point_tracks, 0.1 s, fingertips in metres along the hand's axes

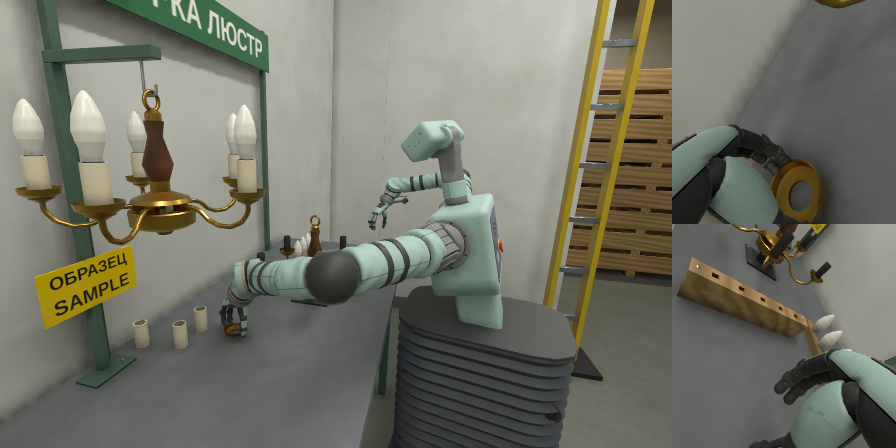R 195 13 1546, -2 97 24, -83 12 -54, 46, tips 13 10 105, 20 68 105, 5 68 106. L -265 274 889, -2 97 24, 75 17 -64, 56, tips 13 -5 105, 20 -74 106, 6 -73 106. Base. Camera 498, 2 -97 -24
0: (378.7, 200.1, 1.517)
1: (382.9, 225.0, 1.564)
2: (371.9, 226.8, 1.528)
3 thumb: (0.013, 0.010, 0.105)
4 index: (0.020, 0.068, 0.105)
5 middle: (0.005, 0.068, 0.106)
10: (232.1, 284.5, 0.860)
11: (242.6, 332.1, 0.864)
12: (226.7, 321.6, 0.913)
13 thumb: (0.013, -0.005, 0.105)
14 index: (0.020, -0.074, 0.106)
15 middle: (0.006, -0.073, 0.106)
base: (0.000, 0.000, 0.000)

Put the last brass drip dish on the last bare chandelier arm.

0: (378.8, 200.1, 1.517)
1: (382.9, 225.0, 1.564)
2: (371.9, 226.8, 1.528)
3 thumb: (0.012, 0.009, 0.105)
5 middle: (0.005, 0.069, 0.106)
10: (232.1, 284.5, 0.860)
11: (240.8, 330.9, 0.870)
12: (228.4, 322.6, 0.908)
13 thumb: (0.013, -0.010, 0.105)
14 index: (0.020, -0.073, 0.106)
15 middle: (0.006, -0.072, 0.105)
